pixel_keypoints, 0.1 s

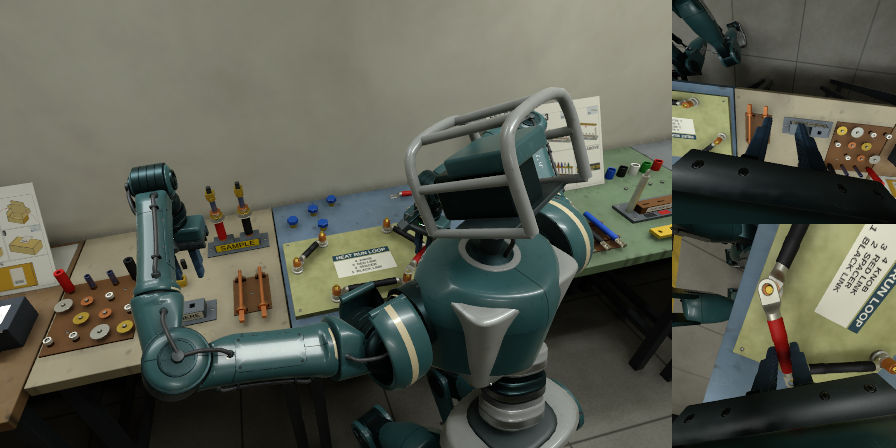R 234 72 1083, 5 78 62, -78 -35 51, 18. L -293 95 804, 6 78 62, -99 12 -4, 33. Base. Camera 822, -6 -78 -62

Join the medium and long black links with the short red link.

R590488503590544505580538501 L334499500 B500500500
